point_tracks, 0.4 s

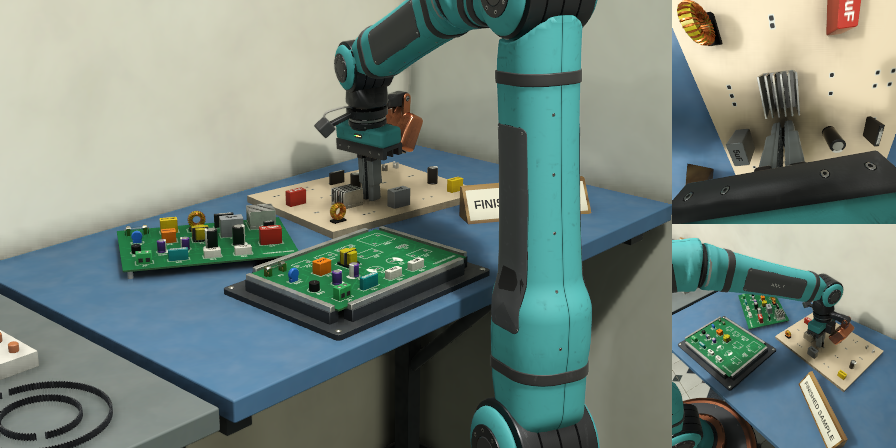R 60 -55 1920, 6 93 36, -70 -22 68, 5. Base. Camera 601, -1 -95 -33
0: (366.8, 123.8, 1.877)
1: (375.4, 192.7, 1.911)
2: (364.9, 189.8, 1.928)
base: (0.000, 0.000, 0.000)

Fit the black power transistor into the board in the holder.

0: (364.1, 127.2, 1.874)
1: (374.0, 194.7, 1.915)
2: (365.6, 192.2, 1.928)
